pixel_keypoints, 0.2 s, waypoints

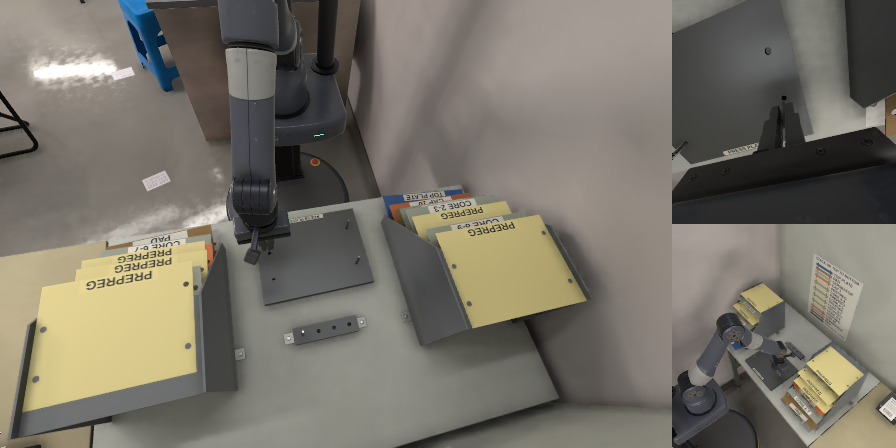R -162 49 772, -9 45 89, -97 16 -17, 7. Base. Camera 798, 8 -45 -89

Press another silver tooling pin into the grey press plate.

R425498514435531512427533513 B501501500
